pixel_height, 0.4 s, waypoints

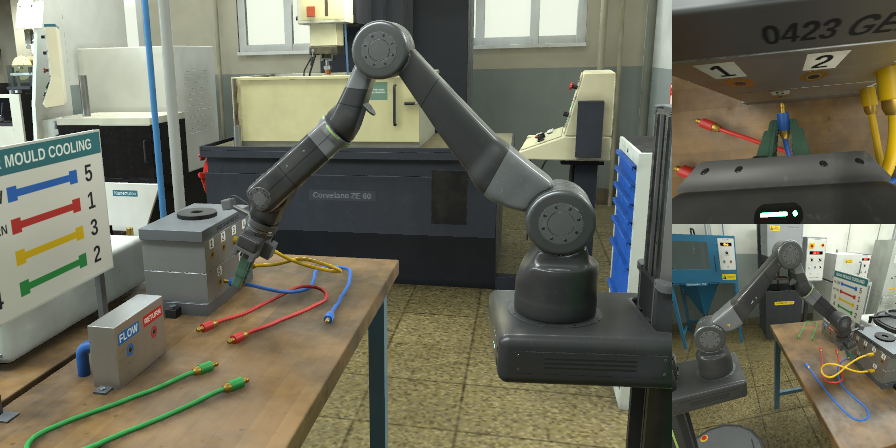R -221 466 1436, -40 91 11, 26 0 97, 16. Base. Camera 527, -1 23 97, 100 3 0

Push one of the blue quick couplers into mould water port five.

R236278063496501487484 B500500500
